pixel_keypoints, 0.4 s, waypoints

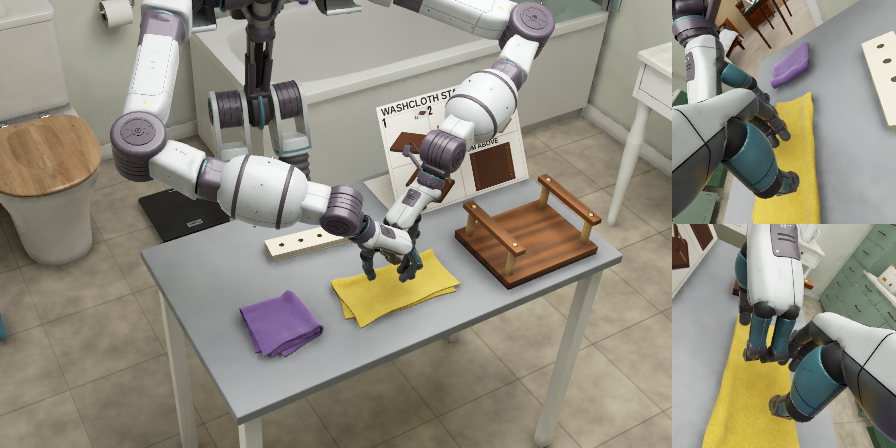R 117 111 1960, -3 72 69, 99 -6 11, 49, tips 21 23 153, 33 93 154, 9 93 155. L 156 57 2030, 2 79 61, 65 -48 59, 50, tips 21 -23 153, 33 -93 155, 9 -93 154. Base. Camera 2221, 2 -77 -64

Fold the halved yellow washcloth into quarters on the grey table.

R573537512555597508578584516t500500500i500500500m500500500 L553496506563551501541562509t500500500i500500500m500500500 B500500500
